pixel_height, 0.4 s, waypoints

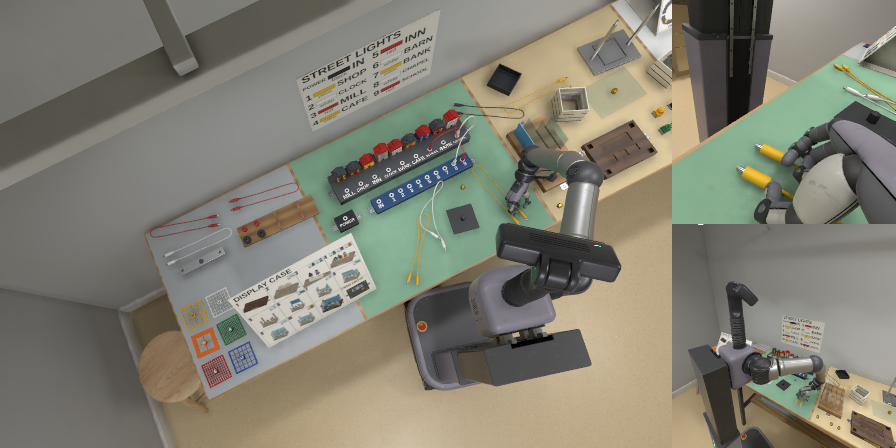R 493 1668 498, 34 81 -48, -82 0 -57, 10, tips 15 23 90, 14 56 92, 5 36 62, -8 34 56. Base. Camera 1687, -9 96 27, 100 9 0

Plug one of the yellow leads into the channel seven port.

R521215000500500500501t499500500i500500500m500500500r500500499 B500500500
